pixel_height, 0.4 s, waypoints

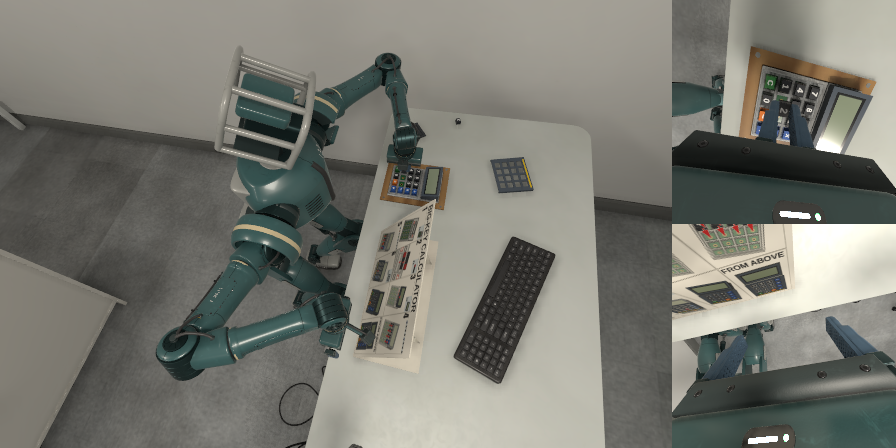R -102 948 183, 0 100 0, -26 0 -96, 110. L 115 1063 759, 5 98 20, 97 -1 -24, 15. Base. Camera 1134, -11 88 46, 99 12 0

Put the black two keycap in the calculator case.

L403169061500502501497 B500500500
